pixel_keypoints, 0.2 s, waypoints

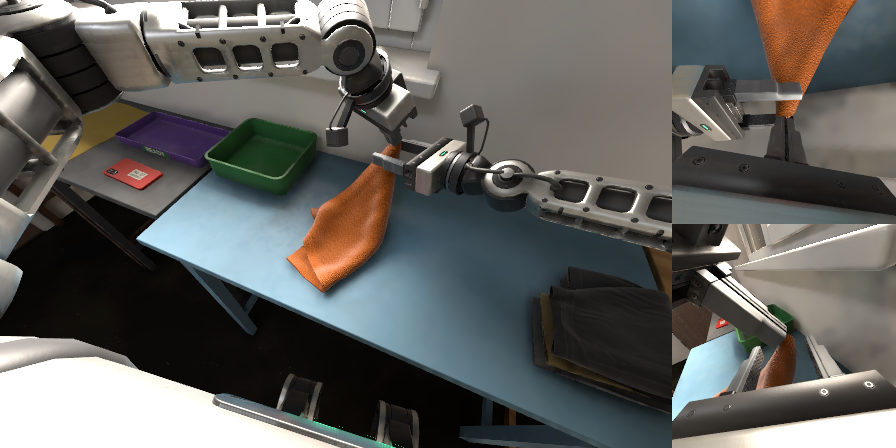R 105 -139 494, -67 -41 61, 72 -54 43, 59. L 103 -158 463, 45 25 86, -60 -63 50, 2. Base. Head 14 52. Camera 1231, 0 -62 -78

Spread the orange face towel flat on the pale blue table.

R611417500539405497567378502 L534300500551364503561374497 B500500500
